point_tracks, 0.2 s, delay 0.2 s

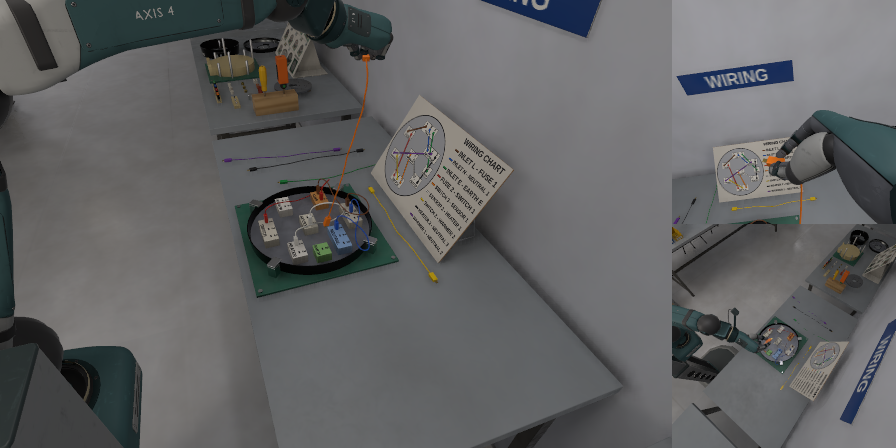R 52 -297 699, 4 3 100, 100 4 -5, 2, tips 15 36 125, 16 59 126, 7 45 63. Base. Camera 766, 0 -76 -65
0: (367.1, 14.9, 0.580)
1: (358.5, 52.7, 0.700)
2: (370.9, 53.0, 0.699)
3: (0.015, 0.036, 0.125)
4: (0.016, 0.059, 0.126)
5: (0.007, 0.045, 0.063)
base: (0.000, 0.000, 0.000)

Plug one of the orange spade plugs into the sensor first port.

0: (366.6, 14.3, 0.578)
1: (358.5, 52.4, 0.698)
2: (370.0, 52.6, 0.698)
3: (0.016, 0.044, 0.123)
4: (0.016, 0.050, 0.124)
5: (0.007, 0.045, 0.064)
base: (-0.082, 0.006, -0.149)
